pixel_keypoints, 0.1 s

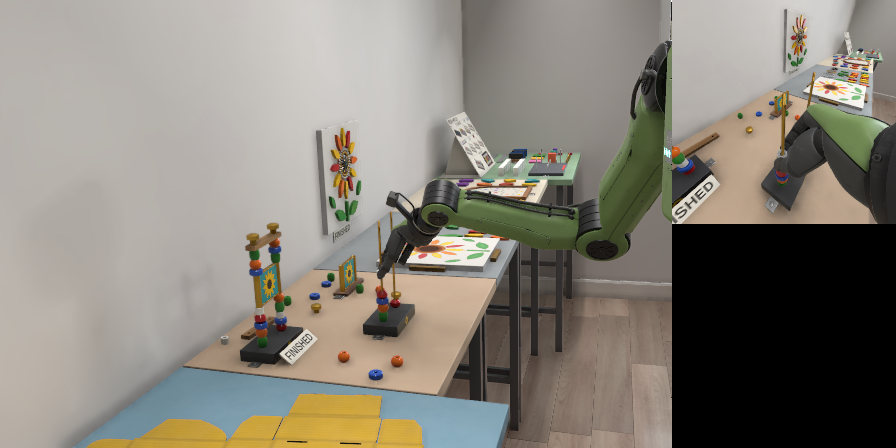R 93 94 1447, -47 85 25, 7 -25 97, 3, tips 15 36 124, 15 64 125, 7 44 67, -10 41 60. Base. Camera 554, -6 -97 -22

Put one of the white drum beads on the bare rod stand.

R574511506546587506545583502t500504499i501496499m500500500r500500501 B500500500
